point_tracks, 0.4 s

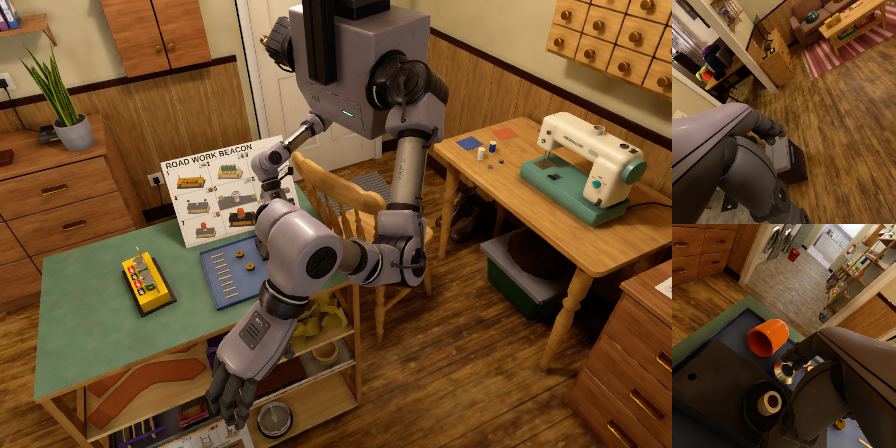R -163 10 1497, 5 76 65, 41 57 -71, 96, tips 15 -10 124, 26 103 125, 5 103 125, -11 40 66, -27 37 60. L -116 219 646, 5 76 65, 76 -45 47, 96, tips 15 12 123, 26 -105 124, 5 -106 125, -16 -106 122, -40 -102 103. Base. Camera 1050, -5 -76 -65
0: (281.5, 197.2, 1.420)
1: (280.5, 216.2, 1.539)
2: (292.2, 236.3, 1.456)
3: (0.015, -0.010, 0.124)
4: (0.026, 0.103, 0.125)
5: (0.005, 0.103, 0.125)
6: (-0.011, 0.040, 0.066)
7: (-0.027, 0.037, 0.060)
10: (238.4, 324.4, 0.568)
11: (286.9, 352.0, 0.673)
12: (218.7, 401.2, 0.619)
13: (0.015, 0.012, 0.123)
14: (0.026, -0.105, 0.124)
15: (0.005, -0.106, 0.125)
16: (-0.016, -0.106, 0.122)
17: (-0.040, -0.102, 0.103)
base: (0.000, 0.000, 0.000)

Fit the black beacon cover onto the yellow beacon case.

0: (282.7, 205.2, 1.440)
1: (281.5, 223.3, 1.559)
2: (293.2, 243.5, 1.477)
4: (0.025, 0.103, 0.125)
5: (0.005, 0.104, 0.125)
6: (-0.012, 0.040, 0.066)
7: (-0.027, 0.037, 0.059)
